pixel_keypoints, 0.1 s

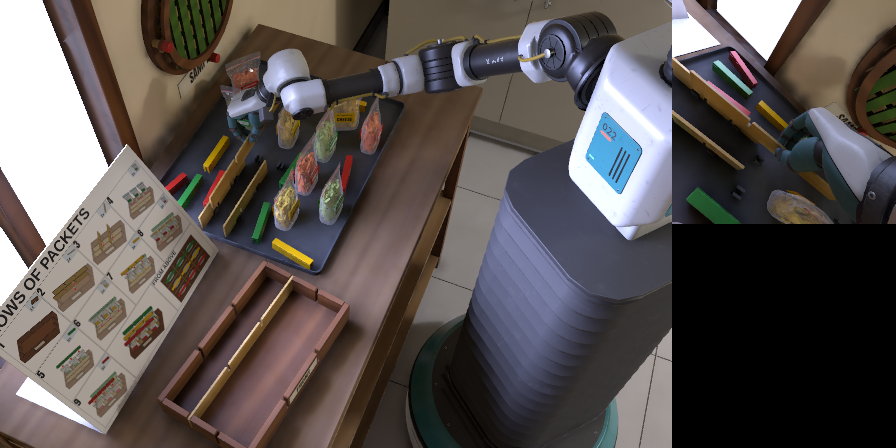R -189 -192 1577, 5 59 80, -97 -17 18, 0, tips 16 43 123, 21 58 123, 4 55 121, -10 40 67, -22 39 60. Base. Camera 2044, 0 -58 -82

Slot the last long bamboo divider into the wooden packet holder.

R403283473416348475408346475t501519491i500493497m500493496r500500500l501500499 B500500500
